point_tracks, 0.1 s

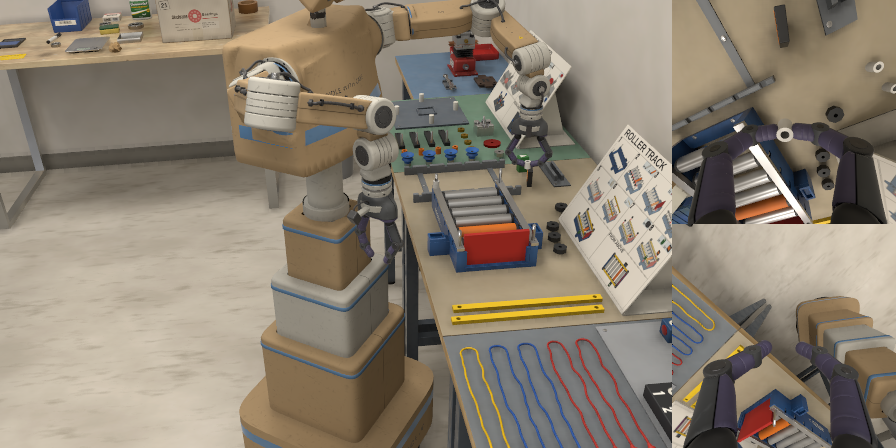R 89 63 1495, 6 86 50, -75 -30 59, 27, tips 0 -22 146, 0 21 147. L 525 -157 1979, 6 87 50, 94 11 -31, 10, tips 0 15 129, 0 -12 130. Base. Camera 995, -5 -86 -50
0: (376.2, 202.4, 1.434)
1: (386.8, 256.8, 1.481)
2: (368.9, 249.5, 1.509)
3: (0.000, -0.022, 0.146)
4: (0.000, 0.021, 0.147)
10: (529.1, 125.1, 1.919)
11: (531.7, 166.3, 1.974)
12: (520.4, 165.4, 1.984)
13: (0.000, 0.015, 0.129)
14: (0.000, -0.012, 0.130)
base: (0.000, 0.000, 0.000)

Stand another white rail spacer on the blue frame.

10: (517.0, 121.5, 1.910)
11: (517.5, 162.8, 1.967)
12: (510.0, 162.2, 1.973)
13: (0.000, 0.005, 0.124)
14: (0.000, 0.004, 0.121)
